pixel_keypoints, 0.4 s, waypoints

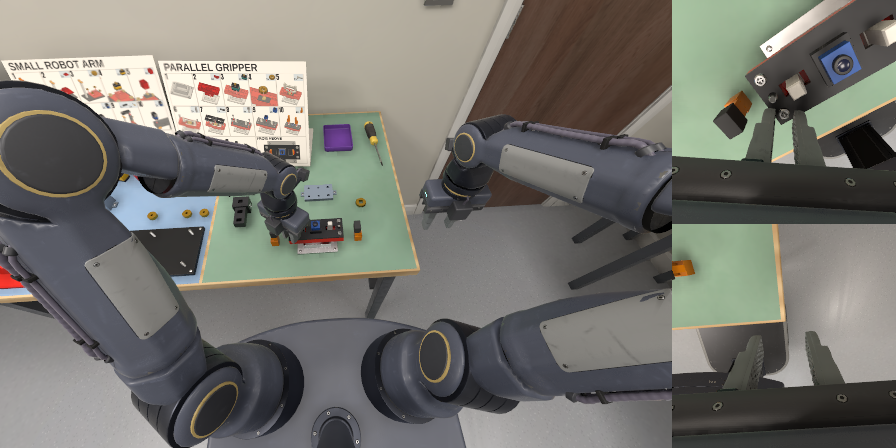R 222 -3 589, 0 53 85, 100 -6 4, 40. L -115 29 681, 0 52 85, 83 47 -29, 16. Base. Head -4 58. Camera 670, 0 -53 -85

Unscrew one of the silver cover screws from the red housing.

R621444500 L445474501456523497449507505 B500500500
